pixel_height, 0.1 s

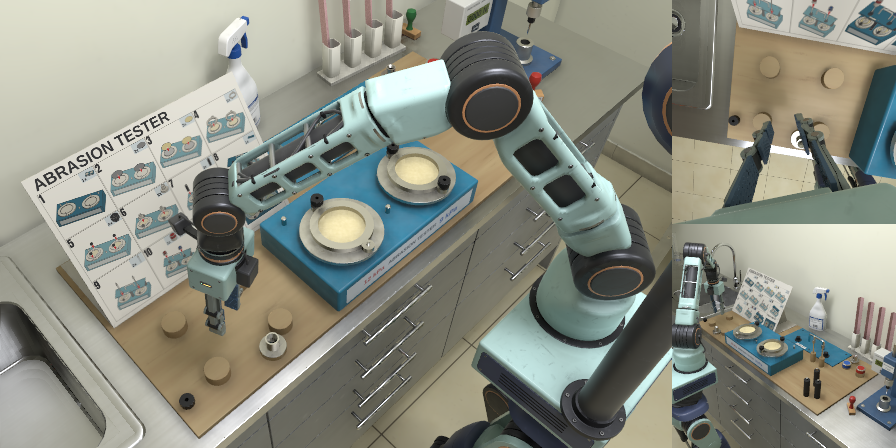R -169 876 553, -10 99 4, 36 -1 93, 40. Base. Camera 1002, 1 76 65, 100 -1 0

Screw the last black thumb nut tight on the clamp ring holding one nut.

R210332116500451502500 B500500500
